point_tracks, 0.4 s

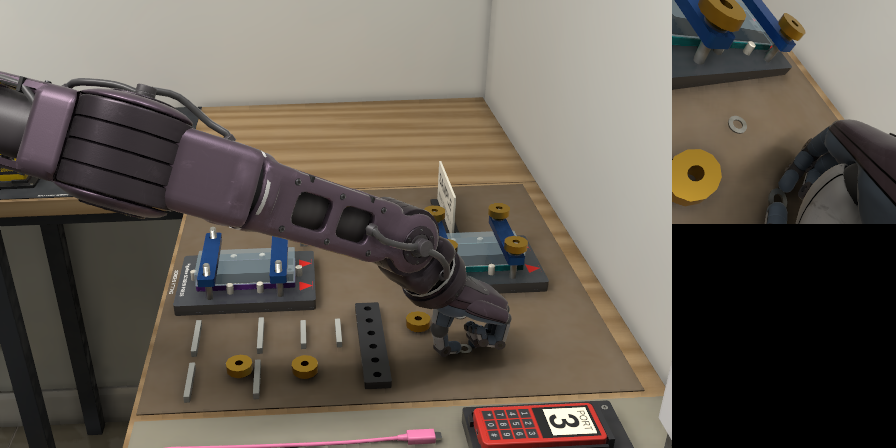R 144 140 865, 2 88 48, 92 -20 34, 5, tips 15 25 90, 15 49 92, 5 37 60, -9 34 53, -18 33 49. Base. Camera 537, -2 -88 -48
0: (473.1, 256.9, 0.807)
1: (456.1, 353.5, 0.860)
2: (475.7, 347.6, 0.869)
3: (0.015, 0.025, 0.090)
4: (0.015, 0.049, 0.092)
5: (0.005, 0.037, 0.060)
6: (-0.009, 0.034, 0.053)
7: (-0.018, 0.033, 0.049)
base: (0.000, 0.000, 0.000)

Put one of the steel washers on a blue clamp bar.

0: (457.0, 229.5, 0.800)
1: (443.0, 328.0, 0.854)
2: (459.0, 323.5, 0.861)
3: (0.015, 0.030, 0.089)
4: (0.016, 0.044, 0.090)
5: (0.005, 0.037, 0.056)
6: (-0.009, 0.034, 0.051)
7: (-0.018, 0.033, 0.046)
